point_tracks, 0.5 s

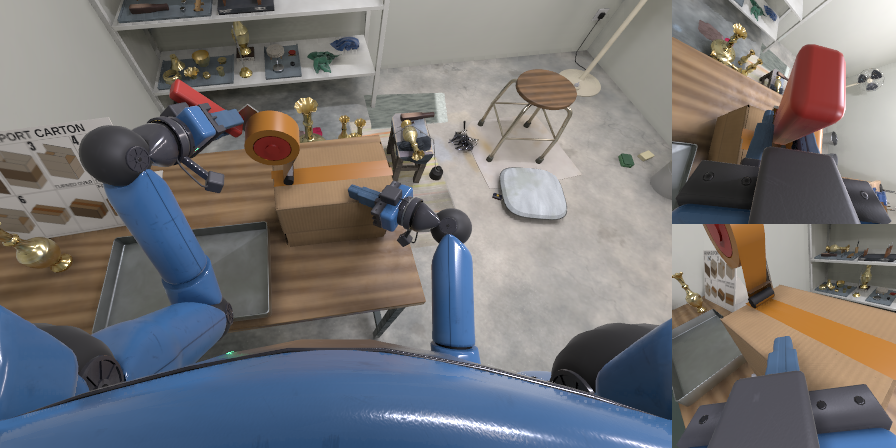R 43 -72 698, -80 -36 48, 56 -73 39, 0. L -200 -189 571, 35 -46 82, 78 -35 -53, 26. Base. Head 0 62. Camera 806, 0 -47 -88
0: (401.5, 208.9, 0.641)
1: (351.5, 194.3, 0.694)
2: (356.2, 188.2, 0.702)
10: (178.6, 136.7, 0.473)
11: (235.3, 115.3, 0.559)
12: (220.6, 128.3, 0.583)
base: (0.000, 0.000, 0.000)
head: (-0.001, 1.081)

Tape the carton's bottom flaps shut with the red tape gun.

0: (400.4, 209.7, 0.647)
1: (351.1, 196.1, 0.702)
2: (355.7, 190.1, 0.710)
10: (158.2, 148.3, 0.491)
11: (213.7, 127.4, 0.579)
12: (208.7, 133.1, 0.591)
